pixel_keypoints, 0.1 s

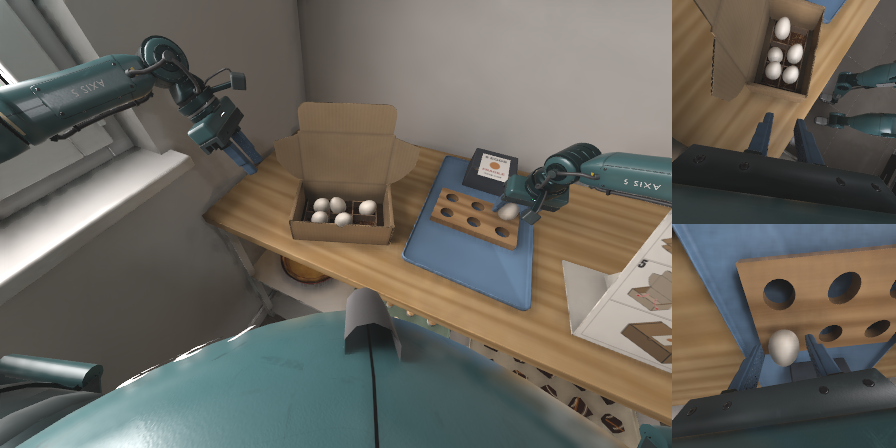R 457 -36 640, 13 35 93, -93 -27 23, 58. L -178 -132 526, 47 59 66, -7 77 -64, 30. Base. Head 6 50. Camera 1358, 0 -64 -77

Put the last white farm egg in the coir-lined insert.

R702445500687483501658472498 L372334500 B500500500
